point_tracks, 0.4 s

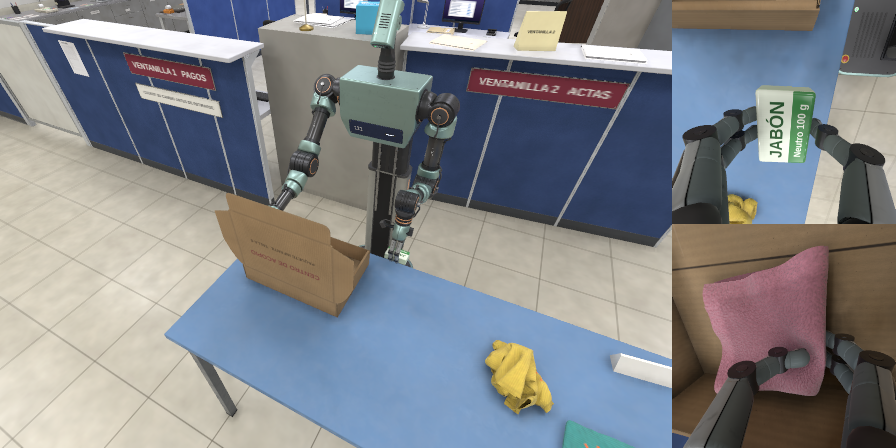R -237 147 1474, 12 60 79, -45 75 -50, 11, tips 0 16 127, 12 44 147, -12 43 147. L 234 114 1323, -4 82 57, 46 -49 74, 50, tips 0 34 146, 12 -33 147, -12 -33 147. Base. Camera 1122, -2 -74 -67
0: (272.0, 241.9, 1.379)
1: (281.2, 254.6, 1.482)
2: (277.4, 260.4, 1.466)
3: (0.000, 0.016, 0.127)
4: (0.012, 0.044, 0.147)
5: (-0.012, 0.043, 0.147)
10: (400.9, 227.3, 1.254)
11: (399.0, 247.8, 1.348)
12: (393.0, 258.0, 1.297)
13: (0.000, 0.034, 0.146)
14: (0.012, -0.033, 0.147)
15: (-0.012, -0.033, 0.147)
base: (0.000, 0.000, 0.000)

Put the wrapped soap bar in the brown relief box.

0: (271.7, 239.6, 1.371)
1: (280.7, 252.9, 1.473)
2: (276.8, 258.6, 1.457)
3: (0.000, 0.015, 0.128)
5: (-0.012, 0.044, 0.147)
10: (400.9, 227.3, 1.254)
11: (398.4, 248.8, 1.343)
12: (393.7, 256.8, 1.302)
13: (0.000, 0.020, 0.143)
14: (0.012, -0.022, 0.145)
15: (-0.012, -0.022, 0.145)
